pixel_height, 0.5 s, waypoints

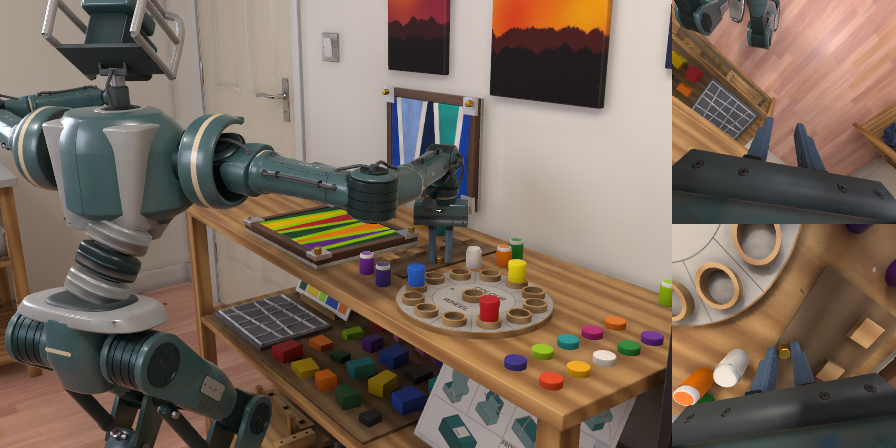R 208 519 1447, 0 100 -1, -98 0 21, 20. L -563 417 1842, 0 100 0, -90 0 43, 30. Base. Camera 541, -1 29 96, 100 3 0

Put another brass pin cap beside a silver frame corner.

R439251032500500500481 L124175123 B500500500
